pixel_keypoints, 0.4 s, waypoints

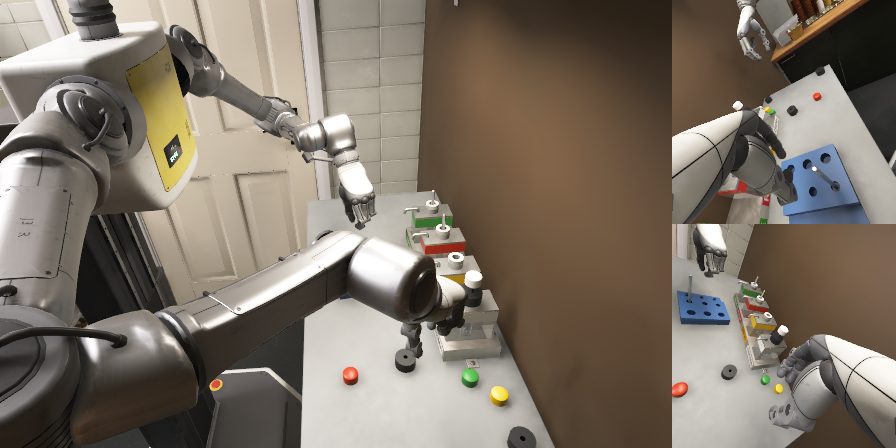R 140 172 642, 7 82 57, 68 -46 57, 42, tips 14 21 134, 26 79 135, 7 80 136, -11 43 71. L 49 -1 1045, 8 82 56, -42 -48 77, 8, tips 17 -34 122, 19 -68 123, 7 -47 80, -11 -44 71. Base. Camera 1615, -7 -82 -57

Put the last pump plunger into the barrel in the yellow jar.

R594579500577686498601646502t500500500i500500500m500500500r500501500 L503442507504501505507507511t500500500i500500500m500500500r500500500 B500500500
